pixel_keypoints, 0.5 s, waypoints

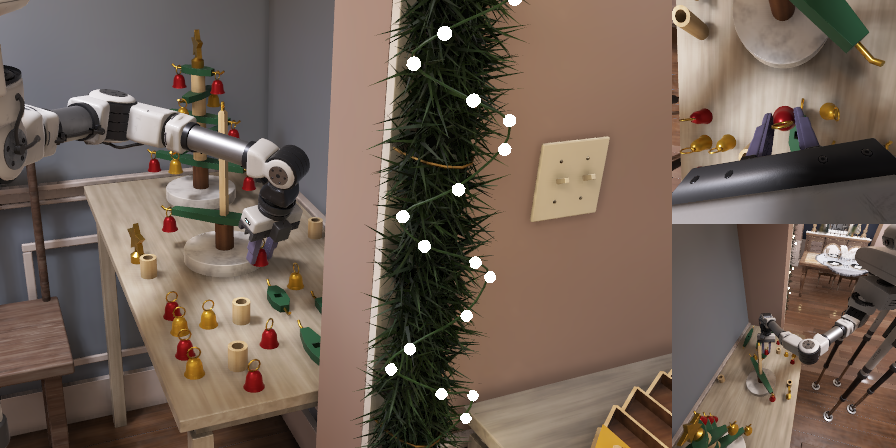R -150 60 1582, -28 73 63, 76 -23 61, 28. Base. Camera 800, 4 -91 -41

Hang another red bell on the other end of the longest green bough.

R490450551467521544470516536 B500500500
